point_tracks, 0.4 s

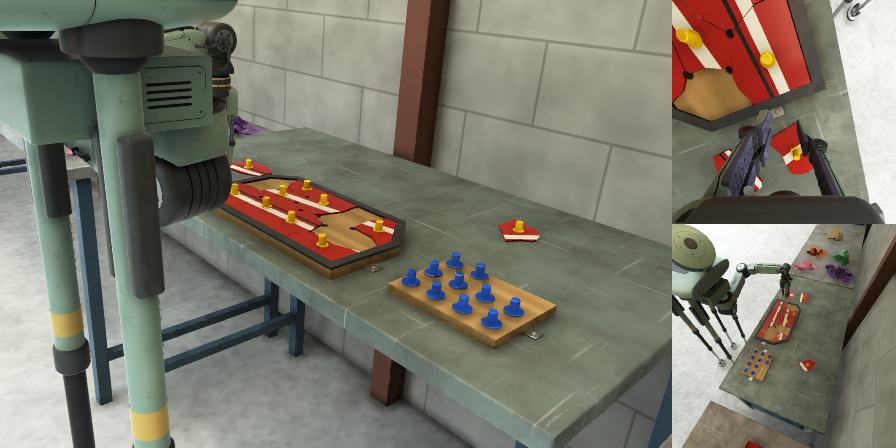R -260 -148 1306, -5 93 36, -94 8 -33, 33. Base. Camera 446, 6 -93 -37
0: (214.8, 100.1, 1.262)
1: (228.2, 154.8, 1.315)
2: (203.6, 155.8, 1.297)
base: (0.000, 0.000, 0.000)

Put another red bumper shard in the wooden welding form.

0: (200.1, 99.3, 1.325)
1: (212.4, 150.6, 1.385)
2: (190.4, 153.0, 1.355)
